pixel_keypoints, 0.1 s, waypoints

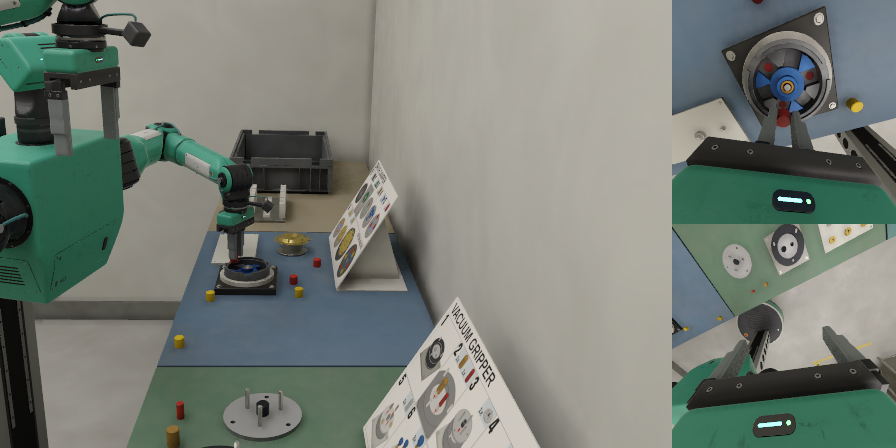R -340 -118 951, -3 95 31, -21 30 -93, 110. L -269 78 1861, -4 95 31, -44 26 -86, 20. Base. Camera 743, 3 -95 -31

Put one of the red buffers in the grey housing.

R247237499278359500227384499 L400478499399544504402541494 B500500500
